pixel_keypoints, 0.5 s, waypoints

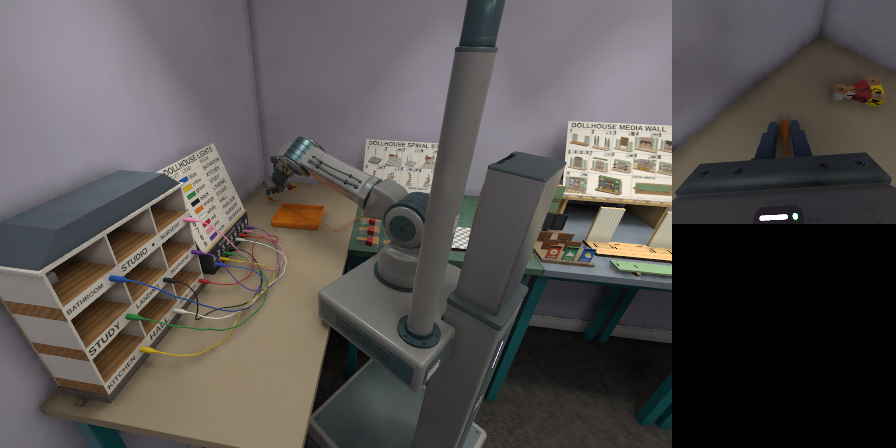R -302 -149 1451, -45 36 82, 77 -30 56, 19. Base. Camera 1426, 2 -87 -49

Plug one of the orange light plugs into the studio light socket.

R441440514430459513437456513 B500500500
